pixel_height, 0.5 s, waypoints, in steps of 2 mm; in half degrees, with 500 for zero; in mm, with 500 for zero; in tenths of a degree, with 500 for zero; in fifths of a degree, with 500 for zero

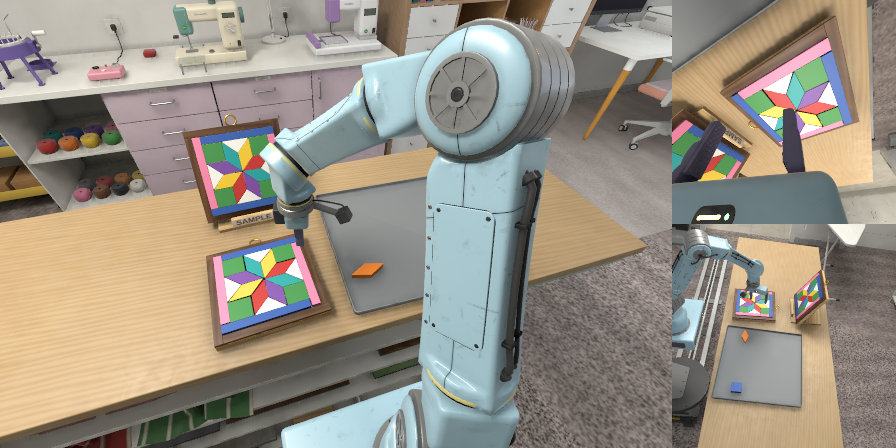R -75 486 445, 0 100 1, 3 1 -100, 72. Base. Head -17 45. Camera 1507, 0 71 71, 100 0 0

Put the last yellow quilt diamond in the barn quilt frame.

R336224510500523500500 B500500500
